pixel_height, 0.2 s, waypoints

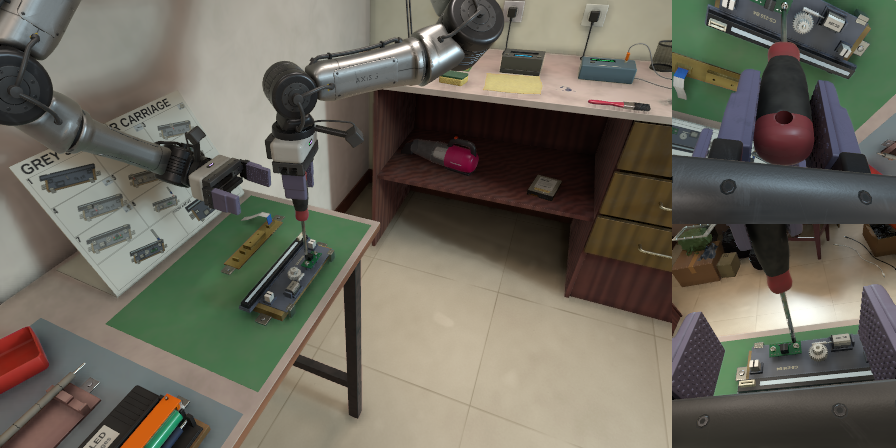R -181 431 699, 90 9 -43, -43 0 -90, 94. L -81 405 663, 0 100 -1, -23 -1 -97, 32. Base. Camera 621, -2 60 80, 100 4 0

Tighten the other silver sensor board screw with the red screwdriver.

R249189190500500500500 L299185217500442500468 B500500500
